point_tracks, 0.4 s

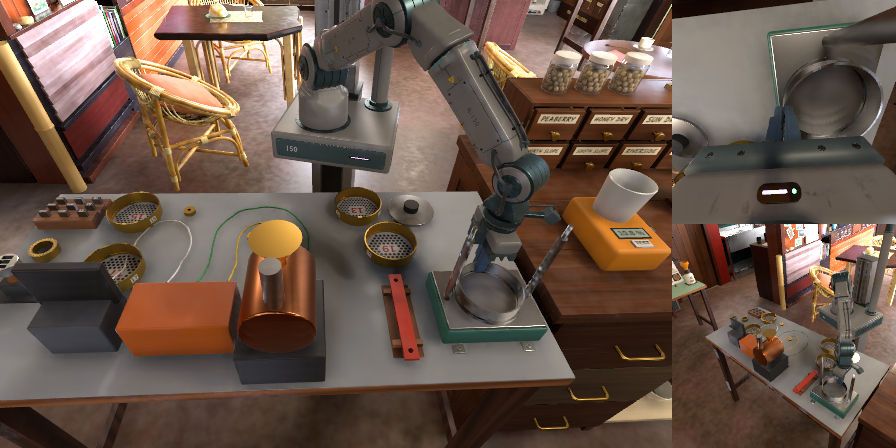R 302 84 767, -3 72 69, 5 69 -72, 3. Base. Camera 659, 3 -72 -69
0: (498.2, 221.7, 0.684)
1: (476.9, 259.0, 0.775)
2: (480.5, 267.3, 0.759)
base: (0.000, 0.000, 0.000)

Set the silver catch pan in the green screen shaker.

0: (497.9, 221.5, 0.685)
1: (475.4, 255.8, 0.782)
2: (481.6, 270.3, 0.754)
